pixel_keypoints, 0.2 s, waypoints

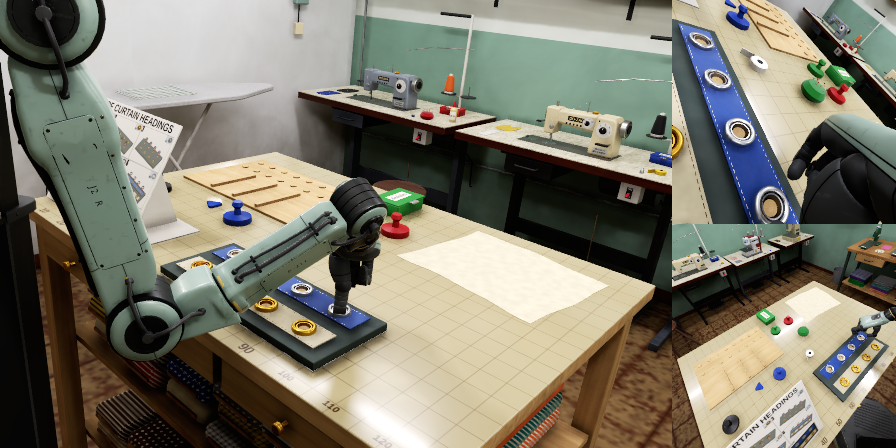R 11 141 1109, -7 92 37, 11 -36 92, 30, tips 22 22 129, 22 89 130, 8 53 79, -14 50 71. Base. Camera 595, 7 -92 -37

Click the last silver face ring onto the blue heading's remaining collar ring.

R511514496505614498508596494t500500499i500500500m500499508r500499506
